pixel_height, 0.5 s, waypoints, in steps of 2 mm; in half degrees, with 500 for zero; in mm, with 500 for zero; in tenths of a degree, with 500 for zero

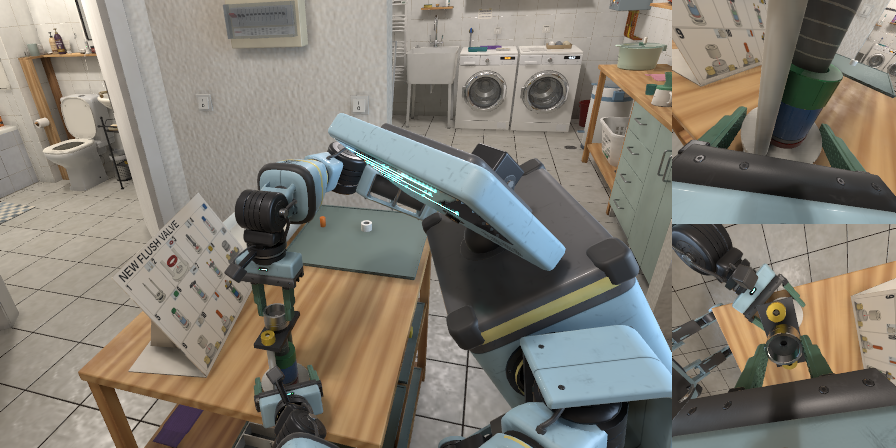R -144 534 672, 0 100 -4, -95 1 30, 46. L -146 711 672, -24 30 92, 97 -1 25, 99. Base. Camera 1553, -3 47 88, 100 6 0

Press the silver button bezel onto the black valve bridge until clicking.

R275313505499499499489 L284377421499500500489 B500500500
